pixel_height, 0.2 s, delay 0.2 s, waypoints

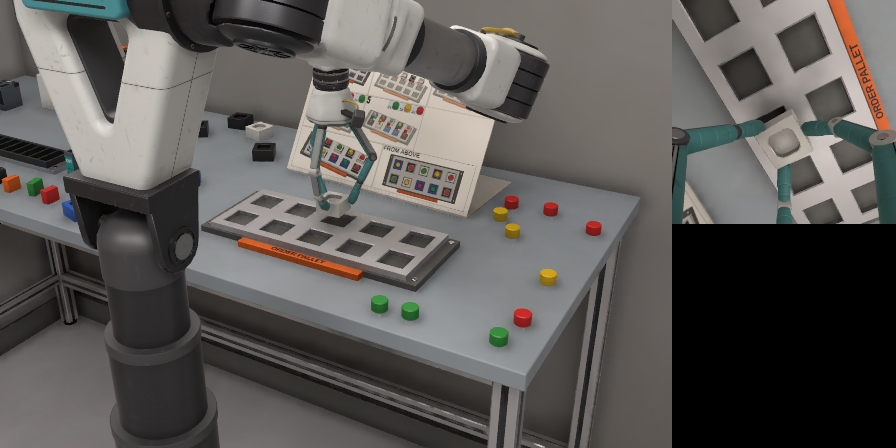R -16 609 1308, 0 100 0, -100 0 -3, 46, tips 0 -30 199, 23 14 198, -27 16 199. Base. Camera 675, -1 45 89, 100 2 0

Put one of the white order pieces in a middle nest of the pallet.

R338202054501506500485t500512497i488493497m516488495 B500500500
